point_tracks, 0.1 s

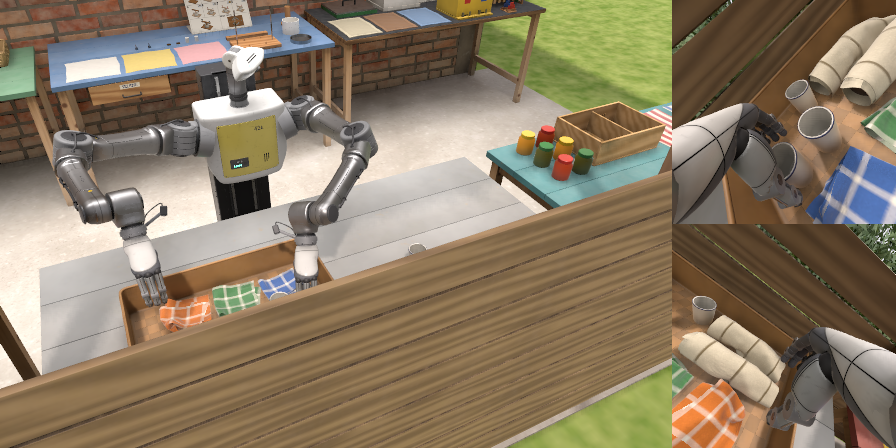R -467 167 1362, 0 78 63, 42 57 -71, 75, tips 11 5 134, 25 96 135, 7 97 136, -11 97 132. L -96 201 1528, 0 78 62, -9 -62 78, 85, tips 10 0 134, 25 -102 136, 7 -102 136, -12 -102 132. Base. Camera 1188, 0 -78 -62
0: (146.0, 252.8, 1.287)
1: (153.3, 275.3, 1.396)
2: (159.9, 299.2, 1.328)
3: (0.011, 0.005, 0.134)
4: (0.025, 0.096, 0.135)
5: (0.007, 0.097, 0.136)
6: (-0.011, 0.097, 0.132)
10: (300.6, 261.5, 1.453)
11: (301.6, 279.0, 1.569)
12: (303.0, 305.0, 1.487)
13: (0.010, 0.000, 0.134)
14: (0.025, -0.102, 0.136)
15: (0.007, -0.102, 0.136)
16: (-0.012, -0.102, 0.132)
base: (0.000, 0.000, 0.000)

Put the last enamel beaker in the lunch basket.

0: (146.0, 252.7, 1.287)
1: (153.2, 275.2, 1.396)
2: (159.9, 299.1, 1.328)
3: (0.011, 0.004, 0.134)
5: (0.007, 0.096, 0.135)
10: (300.9, 248.6, 1.428)
11: (301.8, 267.3, 1.544)
12: (303.2, 293.3, 1.461)
14: (0.025, -0.103, 0.135)
15: (0.007, -0.103, 0.136)
16: (-0.012, -0.103, 0.132)
